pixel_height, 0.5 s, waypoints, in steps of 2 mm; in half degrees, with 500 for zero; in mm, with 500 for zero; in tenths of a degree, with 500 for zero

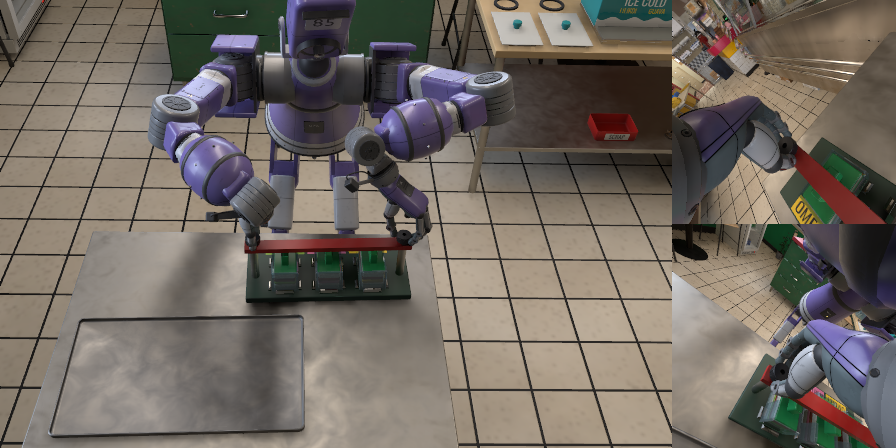R -147 1057 1036, 0 100 0, -9 -1 100, 26, tips 15 22 125, 24 63 126, 7 64 126, -10 40 66. L 172 1058 1050, 0 100 0, -94 0 34, 25, tips 15 -26 124, 24 -67 126, 6 -67 125, -10 -40 65. Base. Camera 2019, 2 70 71, 100 -3 0

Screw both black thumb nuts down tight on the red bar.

R252236480500608500482t501513498i499495498m499493498r500500495 L403234480501608500484t501491498i499506499m500504498r500500494 B500500500
